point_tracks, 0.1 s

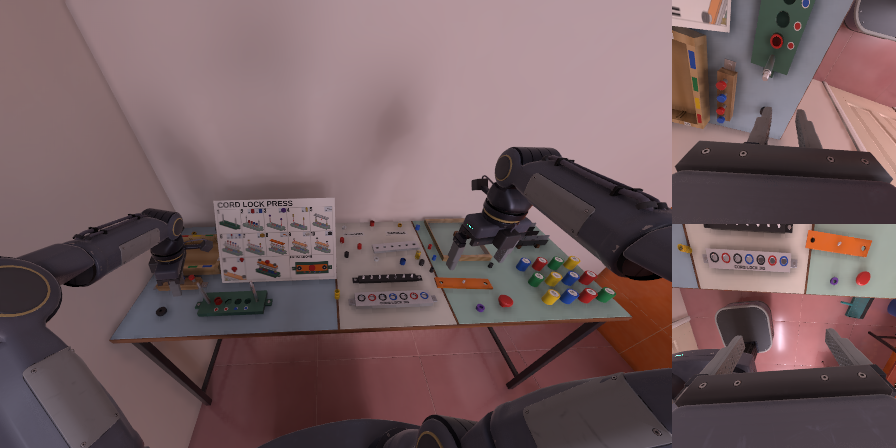R 314 80 541, 0 77 64, 98 -11 14, 110. L -449 178 688, -20 79 58, 29 61 -73, 32. Base. Camera 735, 0 -77 -64
0: (498.3, 216.7, 0.464)
1: (448.5, 262.8, 0.532)
2: (500.9, 255.0, 0.550)
10: (169.0, 255.2, 0.619)
11: (175.7, 292.7, 0.669)
12: (179.1, 278.2, 0.707)
base: (0.000, 0.000, 0.000)

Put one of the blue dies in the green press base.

0: (496.3, 216.0, 0.467)
1: (447.1, 262.1, 0.534)
2: (499.4, 254.2, 0.552)
10: (169.1, 255.1, 0.622)
11: (175.8, 292.5, 0.672)
12: (179.2, 278.0, 0.710)
base: (0.034, 0.020, -0.025)
